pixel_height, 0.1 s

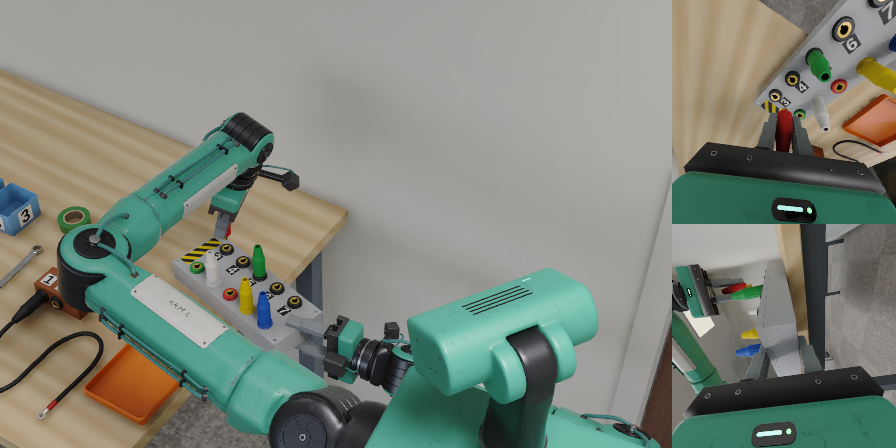R -75 1417 1275, -90 0 44, 0 100 0, 40. L -202 1319 1436, -25 97 6, -24 0 -97, 21. Camera 1438, 0 68 74, 100 0 0

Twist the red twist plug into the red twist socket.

R294330024501500501490 L223235137500512500479
